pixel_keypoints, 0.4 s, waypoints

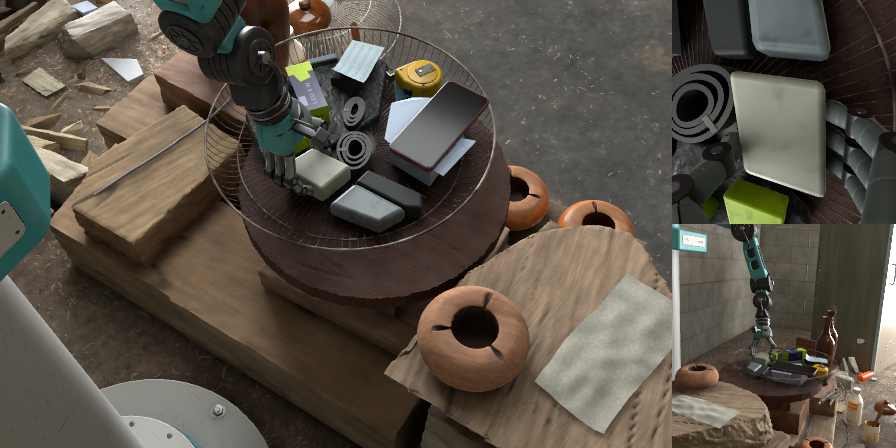R -36 -82 1118, 37 55 75, -57 77 -28, 50, tips 0 -33 122, 19 31 123, 0 32 123, -19 32 123. Camera 1302, -5 -56 -83

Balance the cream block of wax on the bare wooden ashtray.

R449287422498362425471404429t500520496i500489499m500489499r500489499
